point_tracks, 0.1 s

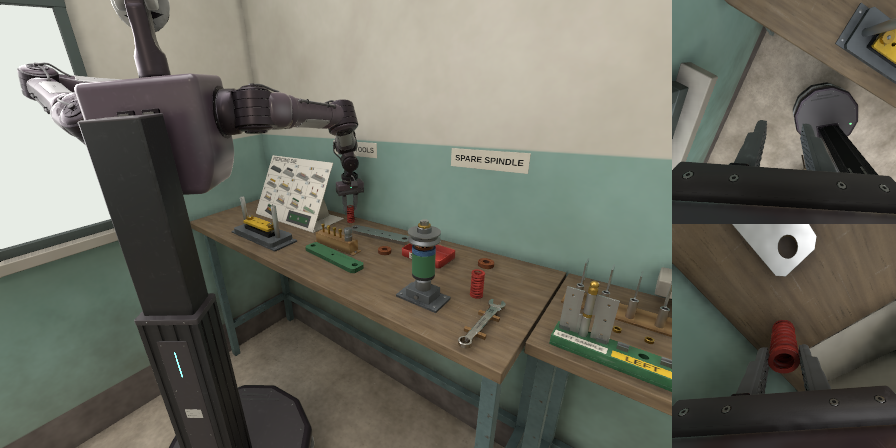R 62 -72 1487, 4 86 51, -96 17 -22, 33. L -653 -215 1323, 8 92 37, 94 6 -35, 38. Base. Camera 561, -8 -92 -37
0: (348.8, 180.9, 1.426)
1: (355.0, 205.5, 1.493)
2: (343.3, 207.4, 1.481)
10: (157.7, 135.7, 1.278)
11: (172.0, 167.4, 1.312)
12: (160.4, 167.3, 1.333)
base: (0.000, 0.000, 0.000)

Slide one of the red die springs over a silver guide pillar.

0: (348.2, 177.4, 1.419)
1: (353.3, 202.4, 1.485)
2: (343.8, 203.9, 1.475)
